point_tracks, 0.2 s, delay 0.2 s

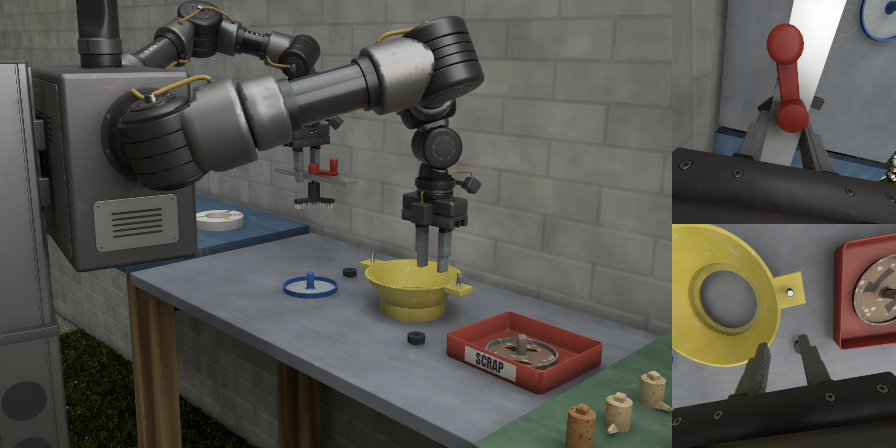R 172 69 1300, 0 97 24, 70 17 -70, 34. L -70 -115 1745, 0 97 24, -72 17 -68, 35. Base. Camera 508, 0 -97 -24
0: (433.7, 195.4, 1.272)
1: (419.6, 258.4, 1.319)
2: (443.8, 264.7, 1.281)
10: (305.4, 124.4, 1.716)
11: (297.1, 176.3, 1.727)
12: (314.4, 173.4, 1.764)
base: (0.000, 0.000, 0.000)

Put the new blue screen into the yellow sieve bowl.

0: (380.7, 186.1, 1.354)
1: (369.0, 245.7, 1.402)
2: (390.3, 251.4, 1.364)
10: (305.1, 123.9, 1.717)
11: (298.4, 175.6, 1.730)
12: (312.9, 173.2, 1.761)
